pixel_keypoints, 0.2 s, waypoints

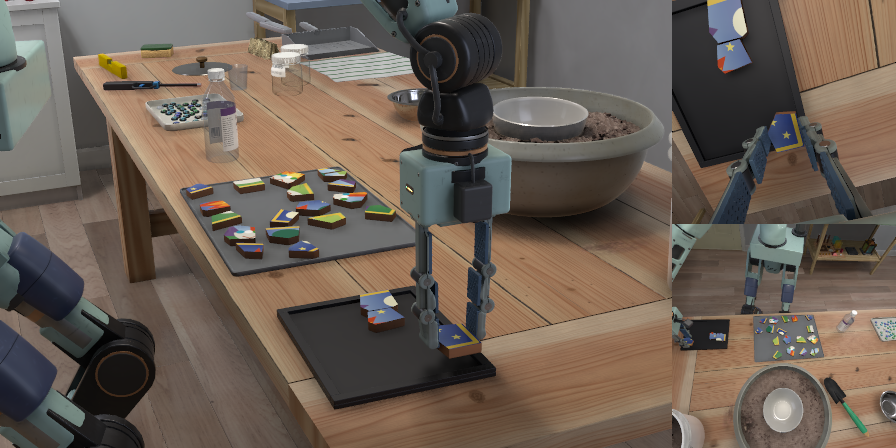R 122 101 987, 3 93 36, 95 -15 29, 40. Base. Camera 510, -3 -93 -37

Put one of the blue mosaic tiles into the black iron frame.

R616494504593659505637646502 B500500500
